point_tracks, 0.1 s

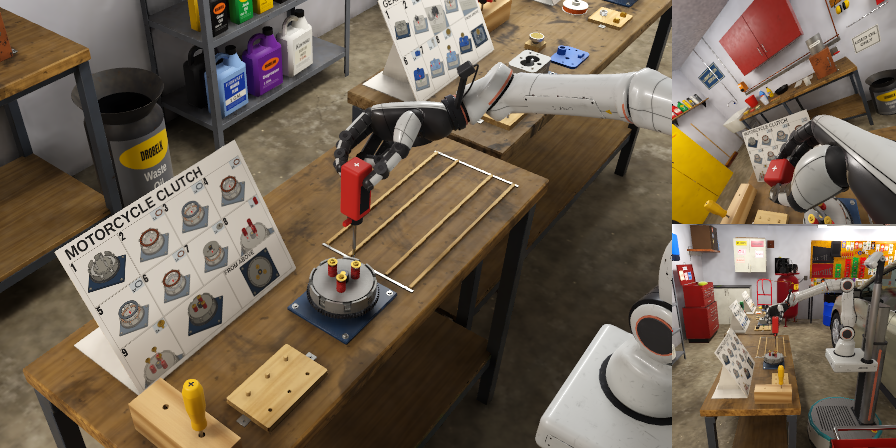R 39 -91 1330, -55 79 -29, -78 -35 52, 36, tips 18 38 179, 32 95 177, 5 96 175, -14 57 94, -30 56 84. Base. Camera 1108, 0 -76 -65
0: (393.2, 119.8, 1.365)
1: (370.1, 176.1, 1.315)
2: (344.6, 166.1, 1.344)
3: (0.018, 0.038, 0.179)
4: (0.032, 0.095, 0.177)
5: (0.005, 0.096, 0.175)
6: (-0.014, 0.057, 0.094)
7: (-0.030, 0.056, 0.084)
base: (0.000, 0.000, 0.000)

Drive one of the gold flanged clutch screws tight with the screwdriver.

0: (395.2, 120.9, 1.373)
1: (369.4, 175.6, 1.327)
2: (350.6, 168.3, 1.348)
3: (0.020, 0.071, 0.170)
4: (0.031, 0.081, 0.173)
5: (0.005, 0.081, 0.169)
7: (-0.029, 0.056, 0.084)
